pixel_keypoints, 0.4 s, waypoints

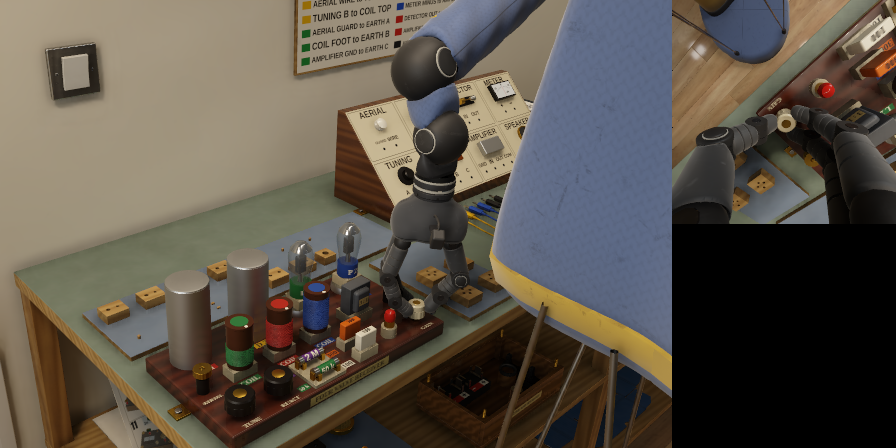R 126 117 1153, -7 90 42, -100 -8 0, 12, tips 0 -19 175, 15 18 177, -15 14 177. Base. Camera 670, 4 -89 -44

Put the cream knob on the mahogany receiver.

R590507500592614500568611500t500498500i500502500m500502500 B500500500
